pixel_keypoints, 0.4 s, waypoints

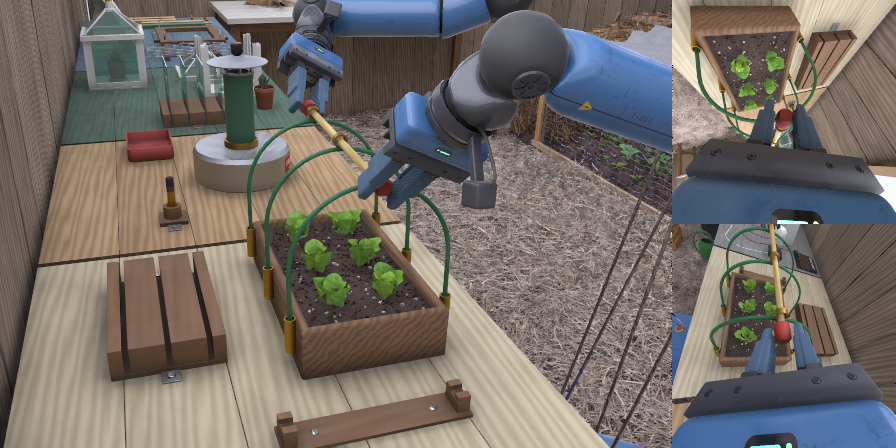R -44 -178 1030, -3 81 -58, -83 -35 -44, 28. L 50 -39 746, -50 48 72, -87 -28 -41, 28. Base. Camera 522, 1 -90 -43

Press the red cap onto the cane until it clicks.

R474247500 L610352500 B500500500
